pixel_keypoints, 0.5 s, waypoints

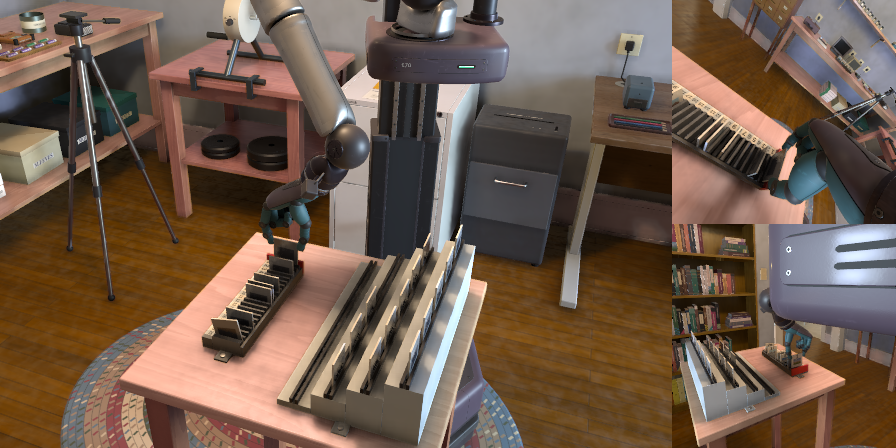R -96 32 1202, -2 86 51, -94 -19 29, 29, tips 15 16 124, 15 76 125, 6 44 66, -10 42 58, -22 41 53. Base. Camera 720, 2 -86 -51

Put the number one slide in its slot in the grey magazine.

R447445503457531505441526501t501512499i502489499m500501497r500501498l500501499
